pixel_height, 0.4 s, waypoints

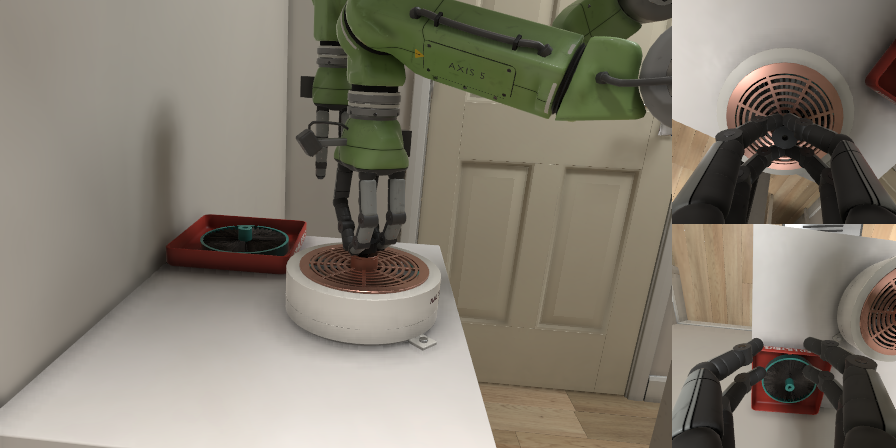R 1 155 820, 0 100 0, 3 0 -100, 44, tips 19 -30 147, 18 30 147, -18 30 147, -18 -30 146. L 46 206 609, 1 100 0, -38 1 92, 0, tips 20 5 144, 18 -7 146, -18 -3 145, -18 7 144. Base. Camera 298, 1 29 96, 100 -5 0

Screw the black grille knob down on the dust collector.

R331165143500500500501t500500500i500500500m500499499r500500500 L364239093501606500500t498485492i500530482m500526483r500473484 B500500500
